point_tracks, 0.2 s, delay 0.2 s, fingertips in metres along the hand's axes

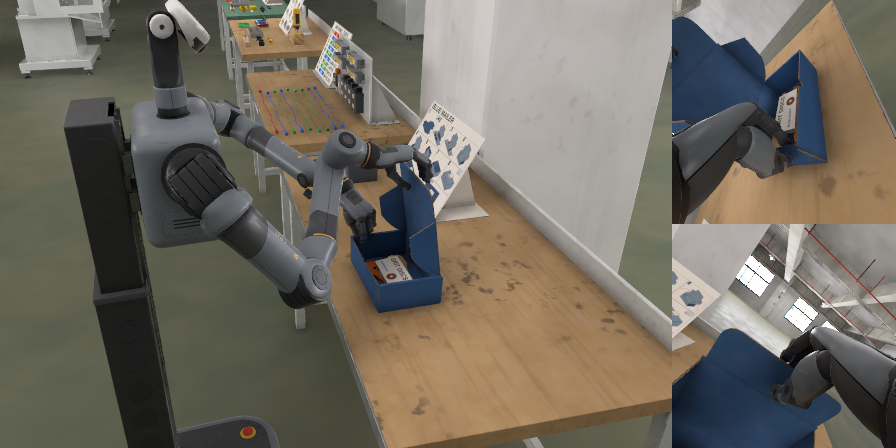R 195 -110 1532, 52 68 51, 82 -57 -8, 29, tips 17 24 124, 26 69 125, 6 70 125, -15 70 121. L 73 39 1717, 20 84 50, -65 -27 71, 0, tips 16 -36 123, 24 -54 125, 6 -45 63, -14 -43 57. Base. Camera 907, -1 -89 -46
0: (390.2, 142.5, 1.471)
1: (405.3, 184.3, 1.534)
2: (421.5, 173.0, 1.531)
3 thumb: (0.017, 0.024, 0.124)
4 index: (0.026, 0.069, 0.125)
5 middle: (0.006, 0.070, 0.125)
6 ring: (-0.015, 0.070, 0.121)
10: (353.1, 200.1, 1.657)
11: (358.7, 236.0, 1.724)
12: (363.6, 238.1, 1.710)
13 thumb: (0.016, -0.036, 0.123)
14 index: (0.024, -0.054, 0.125)
15 middle: (0.006, -0.045, 0.063)
16 ring: (-0.014, -0.043, 0.057)
base: (0.000, 0.000, 0.000)

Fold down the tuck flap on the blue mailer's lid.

0: (390.2, 142.5, 1.471)
1: (407.2, 182.9, 1.534)
2: (419.5, 174.3, 1.531)
3 thumb: (0.017, 0.029, 0.124)
4 index: (0.024, 0.062, 0.125)
5 middle: (0.006, 0.063, 0.125)
6 ring: (-0.015, 0.065, 0.121)
10: (353.1, 199.9, 1.656)
11: (358.7, 235.9, 1.724)
12: (363.6, 237.9, 1.710)
13 thumb: (0.023, -0.054, 0.117)
14 index: (0.023, -0.036, 0.116)
16 ring: (-0.013, -0.043, 0.057)
